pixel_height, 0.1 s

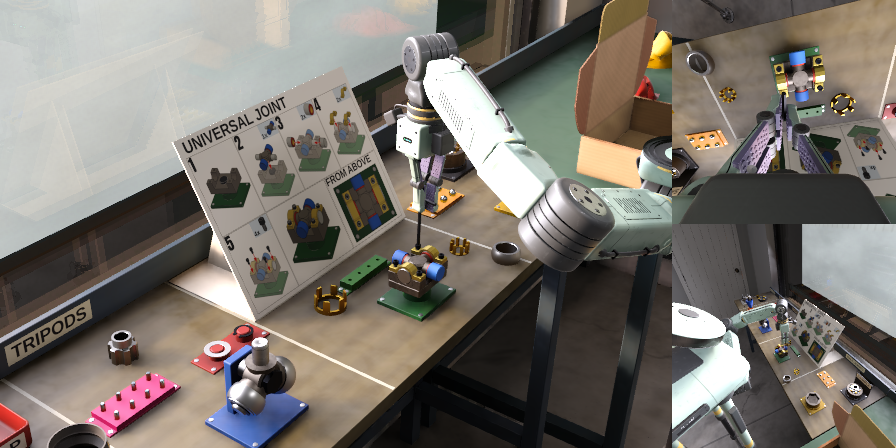R 143 707 1347, 0 100 0, -74 0 -67, 4. Base. Camera 876, 0 49 87, 100 0 0

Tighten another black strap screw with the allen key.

R422196174500496500496
